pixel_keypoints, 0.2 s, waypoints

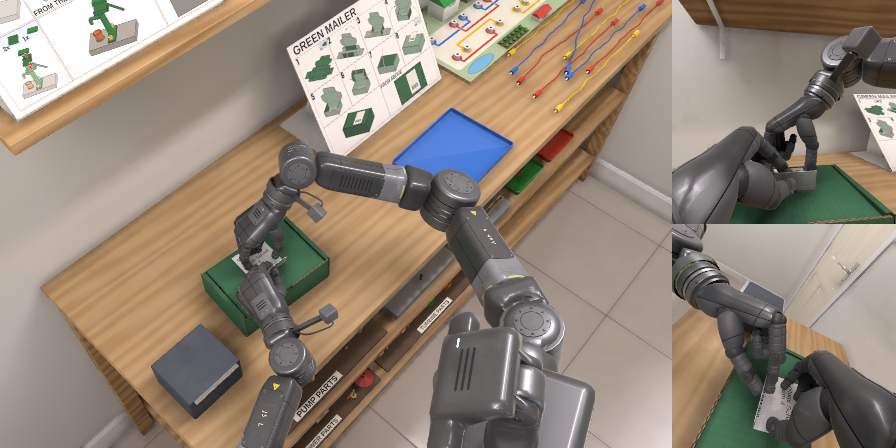R -147 72 1325, 2 65 76, -85 42 -33, 25, tips 15 19 124, 15 73 126, 6 43 74, -10 40 66, -21 39 60. L -129 88 1296, 2 -35 94, 67 70 25, 0, tips 16 -38 124, 17 -52 126, 6 -45 63, -10 -43 56, -22 -42 51. Base. Camera 2018, 2 -59 -81

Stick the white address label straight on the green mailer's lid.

R419498508435550506418562508t500501500i500502500m499500500r499500500l499500500 L424605499436570500427556498t500509500i499489500m500502503r500502504l500501503 B500500500
